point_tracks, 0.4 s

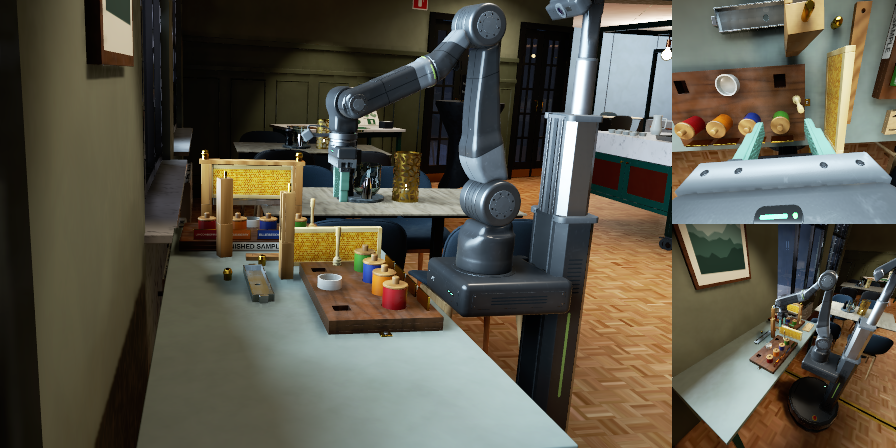R 11 -72 1643, -4 98 21, -22 -22 95, 57. Base. Camera 503, 4 -98 -22
0: (341.5, 144.7, 1.617)
1: (343.1, 196.3, 1.606)
2: (336.1, 190.9, 1.679)
base: (0.000, 0.000, 0.000)

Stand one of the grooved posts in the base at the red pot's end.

0: (306.1, 118.2, 1.606)
1: (307.9, 170.0, 1.595)
2: (301.7, 165.7, 1.667)
